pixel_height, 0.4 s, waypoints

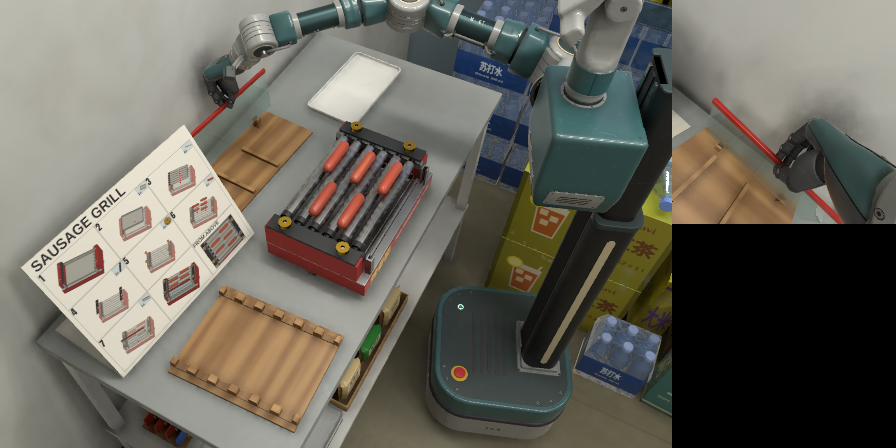R -250 1032 1156, 4 100 -3, -92 4 38, 2, tips 16 37 124, 20 55 125, 4 53 124, -12 49 121, -28 52 109. Base. Camera 1196, 1 79 61, 100 -1 0

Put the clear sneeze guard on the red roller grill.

R248100207501499500498t501517494i500490496m500496498r500498499l500500500 B500500500
